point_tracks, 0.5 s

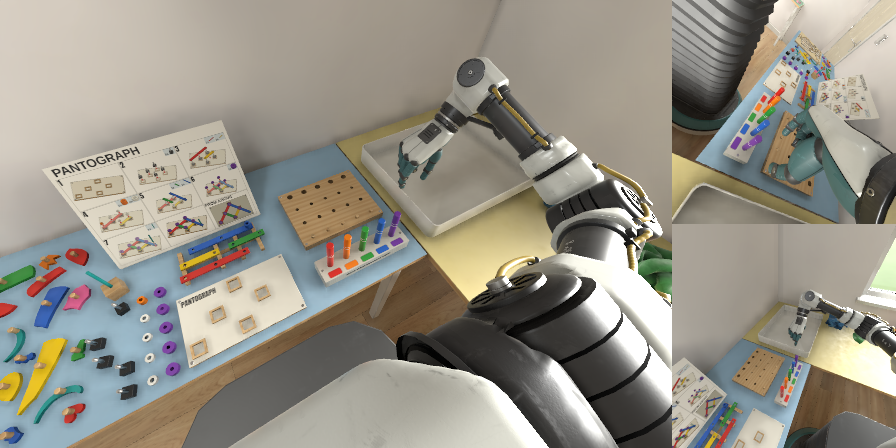R 190 -109 645, -2 57 82, -89 37 -28, 32, tips 15 14 125, 15 79 126, 7 44 73, -10 41 64, -22 39 58. Base. Head -29 54. Camera 702, 1 -57 -82
0: (427.4, 137.9, 0.547)
1: (420.8, 175.3, 0.653)
2: (403.7, 182.2, 0.638)
3: (0.015, 0.014, 0.125)
4: (0.015, 0.079, 0.126)
5: (0.007, 0.044, 0.073)
6: (-0.010, 0.041, 0.064)
7: (-0.022, 0.039, 0.058)
base: (0.000, 0.000, 0.000)
head: (-0.503, 0.934)

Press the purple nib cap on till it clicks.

0: (430.9, 132.2, 0.550)
1: (424.1, 170.4, 0.656)
2: (406.9, 177.2, 0.641)
5: (0.007, 0.044, 0.075)
6: (-0.010, 0.041, 0.066)
7: (-0.021, 0.039, 0.059)
head: (-0.503, 0.932)
